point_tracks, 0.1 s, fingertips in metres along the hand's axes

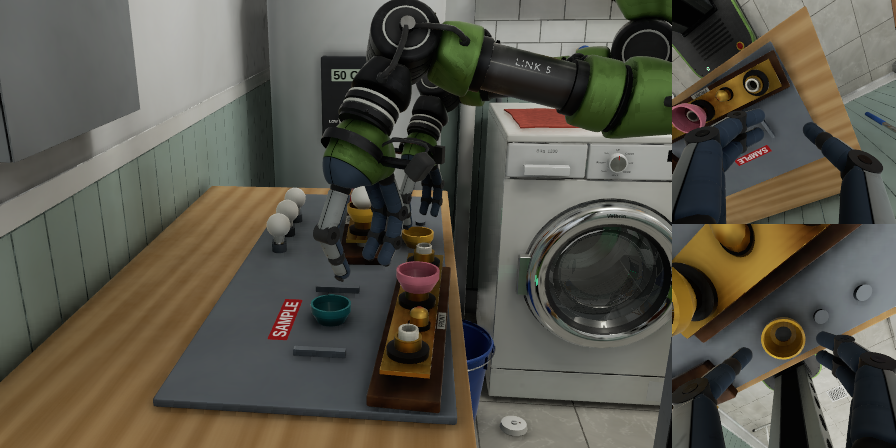R 154 -19 1251, 2 94 33, 55 -28 78, 70, tips 0 -44 145, 12 43 147, -12 43 147. L 27 37 743, 2 94 33, -67 26 -70, 42, tips 0 30 146, 12 -29 147, -12 -29 146. Base. Camera 470, -1 -94 -33
0: (419.3, 149.8, 1.212)
1: (406.4, 219.8, 1.216)
2: (428.4, 206.6, 1.287)
3 thumb: (0.000, -0.044, 0.145)
4 index: (0.012, 0.043, 0.147)
5 middle: (-0.012, 0.043, 0.147)
10: (358.6, 150.1, 0.703)
11: (340.5, 264.9, 0.721)
12: (376.7, 248.5, 0.765)
13 thumb: (0.000, 0.030, 0.146)
14 index: (0.012, -0.029, 0.147)
15 middle: (-0.012, -0.029, 0.146)
base: (0.000, 0.000, 0.000)

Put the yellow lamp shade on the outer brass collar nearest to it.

0: (418.7, 152.3, 1.213)
1: (405.7, 222.2, 1.217)
2: (427.9, 208.8, 1.288)
5 middle: (-0.012, 0.044, 0.147)
10: (358.6, 150.0, 0.703)
11: (340.5, 264.8, 0.722)
12: (376.6, 248.4, 0.765)
14 index: (0.012, -0.030, 0.147)
15 middle: (-0.012, -0.030, 0.146)
